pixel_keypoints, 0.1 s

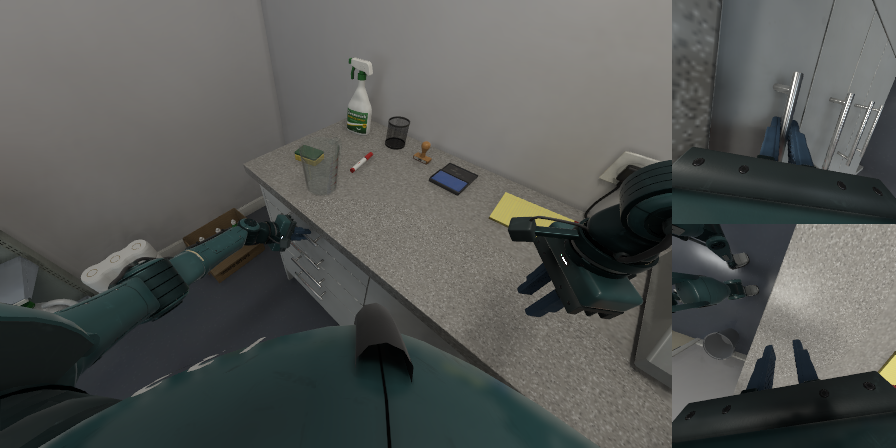R 307 117 377, 0 66 75, 16 -74 65, 26. L -104 35 826, 70 6 71, -42 84 34, 12. Base. Head 8 48. Camera 669, 0 -67 -74

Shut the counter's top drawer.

R755546500 L438512500466522504472505496 B500500500
